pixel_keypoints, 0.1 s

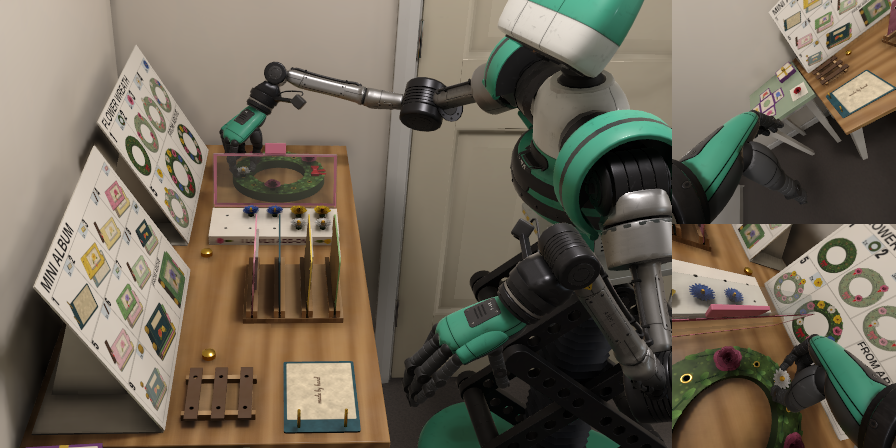R -206 -121 1903, -4 86 51, -75 32 -59, 16, tips 16 25 124, 16 66 125, 7 45 63, -10 42 56, -22 42 51. L 152 198 1072, -3 86 52, 99 -3 12, 96, tips 15 12 123, 21 -106 124, 4 -106 125, -13 -107 122, -28 -104 102. Base. Camera 924, 3 -86 -52

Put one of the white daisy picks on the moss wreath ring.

R406343500413414499402419501t500499500i500501500m500500500r500500500l500500500 L630619500 B500500500
